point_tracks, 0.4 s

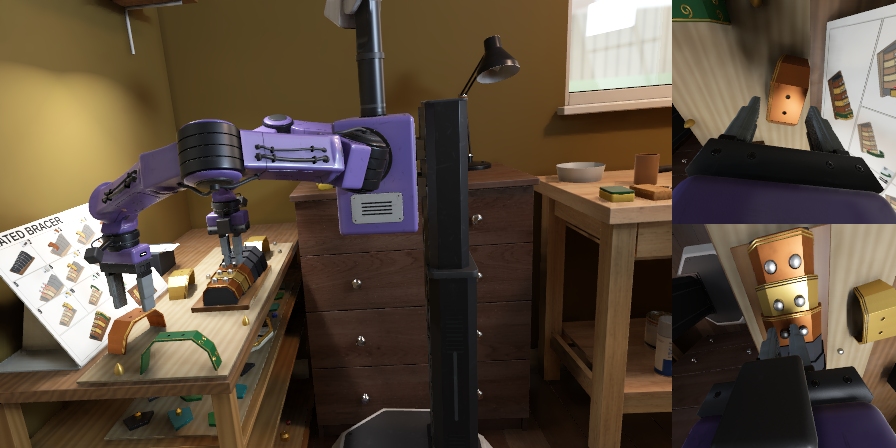R -262 90 1177, 8 97 23, -100 7 7, 18. L -420 164 960, 8 97 23, -94 -1 35, 64. Base. Camera 444, -8 -97 -24
0: (226.2, 212.4, 1.149)
1: (239.8, 257.7, 1.176)
2: (225.2, 258.6, 1.178)
10: (122.4, 246.5, 0.932)
11: (117.5, 300.3, 0.975)
12: (149.2, 303.1, 0.945)
base: (0.000, 0.000, 0.000)

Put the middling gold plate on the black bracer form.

0: (204.8, 202.1, 1.158)
1: (225.7, 246.7, 1.186)
2: (197.4, 248.8, 1.187)
10: (122.4, 246.4, 0.932)
11: (117.6, 300.2, 0.975)
12: (149.3, 303.0, 0.945)
